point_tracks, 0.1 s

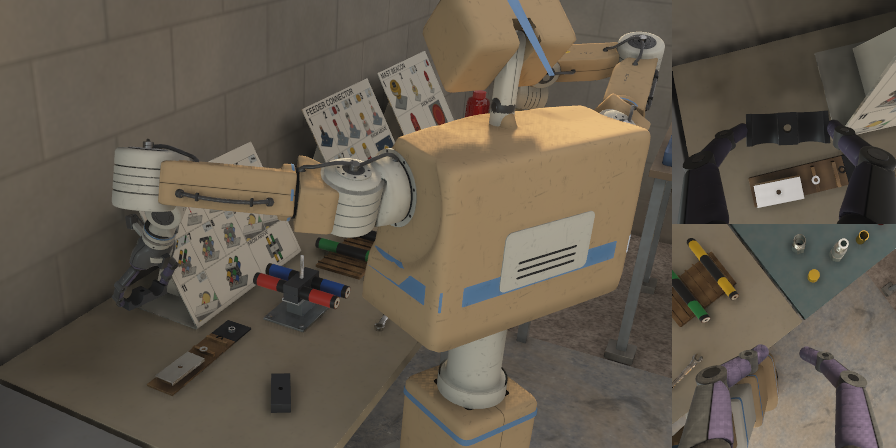R 372 -112 1804, -16 71 69, 93 -12 35, 35, tips 0 -26 146, 0 25 146. L -378 131 1494, -35 70 62, 64 -30 71, 86, tips 0 56 146, 0 -47 146. Base. Camera 894, 4 -90 -43
0: (509.8, 135.2, 1.721)
1: (483.4, 176.6, 1.794)
2: (503.3, 174.2, 1.813)
3: (0.000, -0.026, 0.146)
4: (0.000, 0.025, 0.146)
10: (153.3, 248.2, 1.419)
11: (162.2, 280.6, 1.531)
12: (117.7, 300.5, 1.456)
13: (0.000, 0.056, 0.146)
14: (0.000, -0.047, 0.146)
base: (0.000, 0.000, 0.000)

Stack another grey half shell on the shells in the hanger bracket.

0: (509.9, 135.2, 1.721)
1: (483.5, 176.5, 1.794)
2: (503.3, 174.2, 1.813)
4: (0.000, 0.026, 0.146)
10: (182.3, 235.6, 1.437)
11: (185.3, 269.9, 1.544)
12: (149.8, 287.0, 1.477)
13: (0.000, 0.037, 0.146)
14: (0.000, -0.020, 0.143)
base: (0.000, 0.000, -0.001)
